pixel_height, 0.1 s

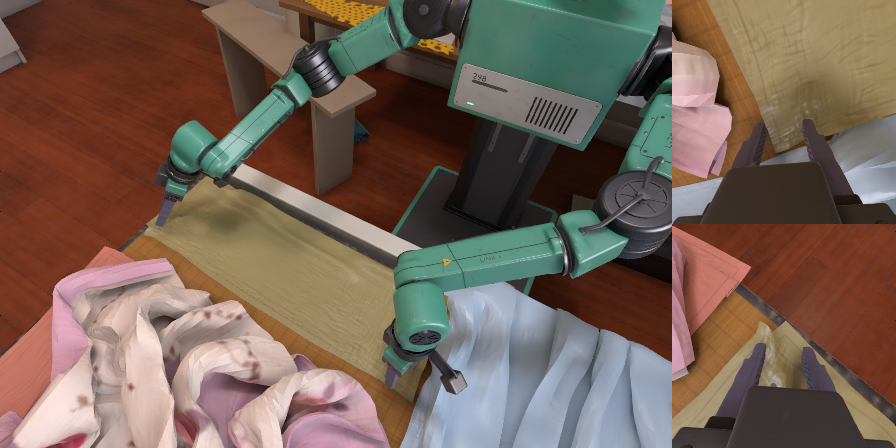R -391 729 588, -53 85 -7, -7 4 100, 40. L 115 732 233, 1 100 0, 72 0 69, 40. Camera 766, 0 79 61, 100 0 0

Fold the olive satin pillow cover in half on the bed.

R159199077500501500515 L405358074500500501515
